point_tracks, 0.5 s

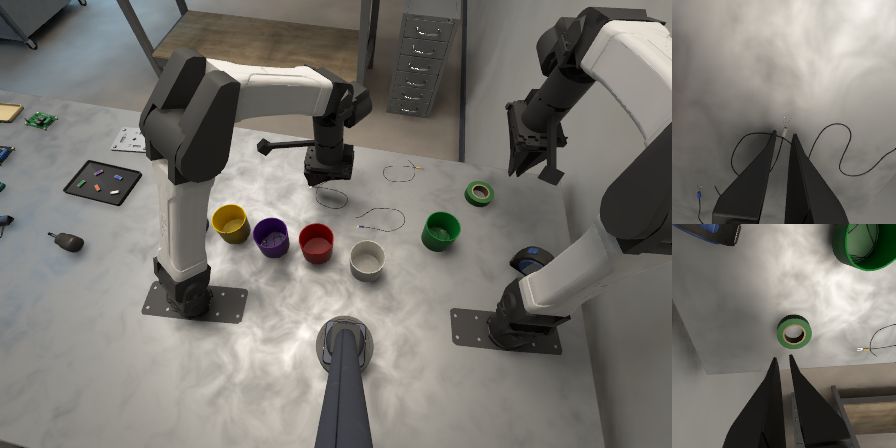R 345 -102 614, 1 41 91, -100 -7 4, 12. L -57 -103 747, 0 50 86, 14 -86 50, 16. Camera 628, 0 -50 -87
0: (553.1, 127.3, 0.505)
1: (523.5, 170.6, 0.614)
2: (506.4, 169.6, 0.615)
10: (306.4, 141.7, 0.643)
11: (312.0, 172.7, 0.756)
12: (309.2, 185.0, 0.738)

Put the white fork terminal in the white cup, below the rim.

0: (552.9, 126.9, 0.506)
1: (523.8, 170.1, 0.614)
2: (506.6, 169.1, 0.616)
10: (312.5, 148.8, 0.663)
11: (316.8, 177.8, 0.776)
12: (314.3, 189.9, 0.759)
